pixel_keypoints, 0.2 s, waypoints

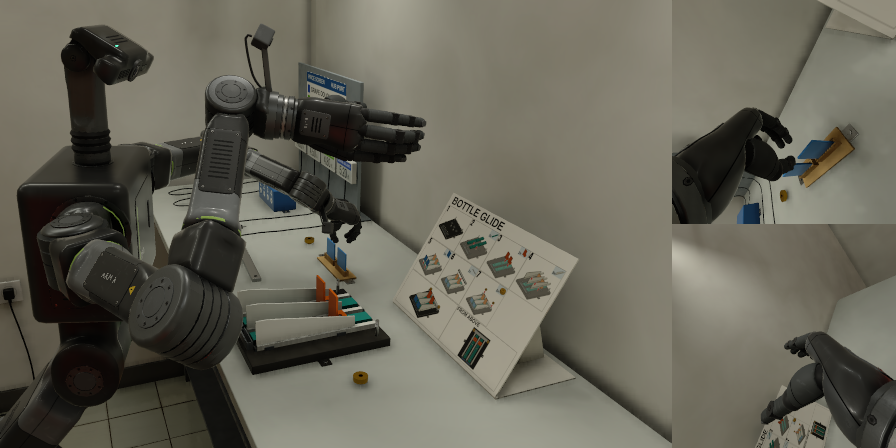R 73 -153 916, 75 -11 65, 64 35 -68, 96, tips 15 -12 123, 21 106 124, 4 106 125, -13 107 122, -28 104 102. L 16 36 1676, -10 63 77, -94 19 -28, 18, tips 15 -30 124, 24 -63 125, 7 -64 125, -10 -40 66, -21 -39 60. Base. Camera 721, 2 -94 -35

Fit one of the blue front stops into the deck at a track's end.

R486340500 L512481499497527499514522500t500500500i500499500m500500500r500500499l500500499 B500500500
